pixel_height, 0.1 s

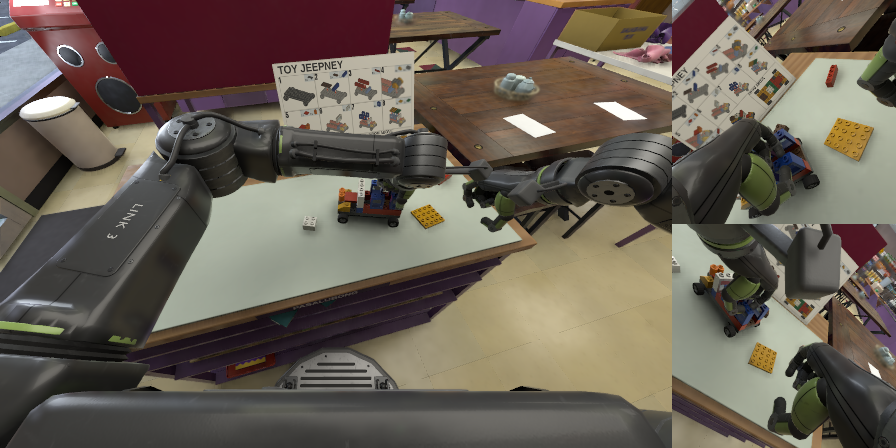R 295 364 305, 1 100 0, -26 0 96, 19, tips 17 23 106, 17 71 107, 6 44 74, -10 40 66, -21 39 60. L 144 388 375, 1 100 3, -8 3 -100, 3, tips 17 -33 106, 18 -59 108, 7 -45 62, -10 -43 56, -22 -41 51. Base. Head 0 52. Camera 476, 0 79 61, 100 0 0

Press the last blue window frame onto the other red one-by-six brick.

R475215112500500500501t500500500m500500500r500500500l500500500 L395200085500500500497t500495498i501506497m500500500r500501500l500500500
